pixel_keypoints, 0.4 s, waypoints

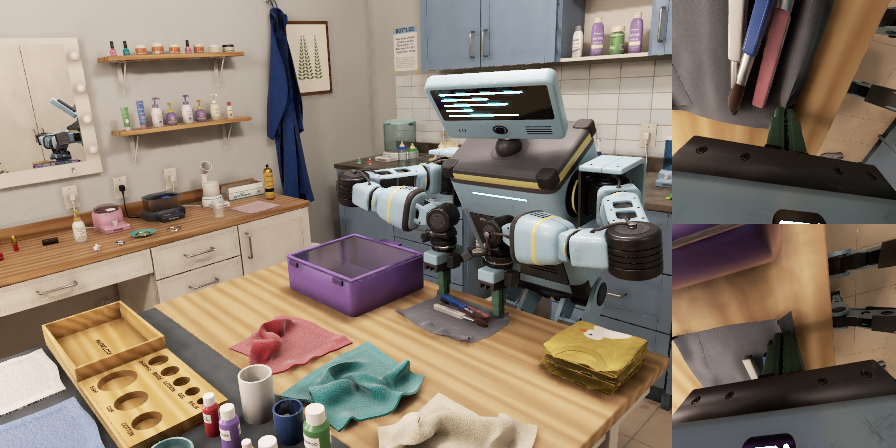R 299 183 1455, 7 96 27, 78 -22 58, 2. L 408 217 1322, 6 96 27, 78 -21 58, 2. Base. Camera 619, -7 -96 -27

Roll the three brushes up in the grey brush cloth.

R605531497604594498607591495 L660556497661622496658625499 B500500500
